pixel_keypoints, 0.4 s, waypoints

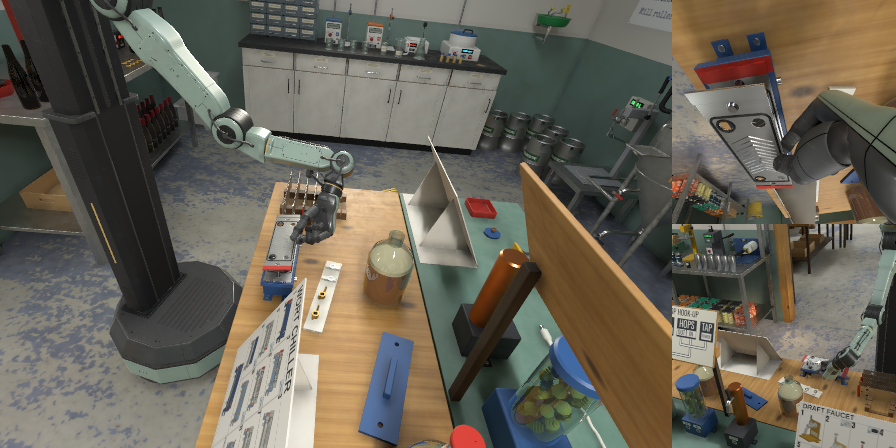R -116 41 994, -67 53 -51, 26 82 51, 0, tips 19 50 148, 23 65 150, 8 54 76, -14 52 67. Base. Camera 757, 9 -79 -61

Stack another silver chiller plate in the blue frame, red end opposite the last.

R488488501458517501460525501t510529487i505470485m500500501r500499501 B500500500
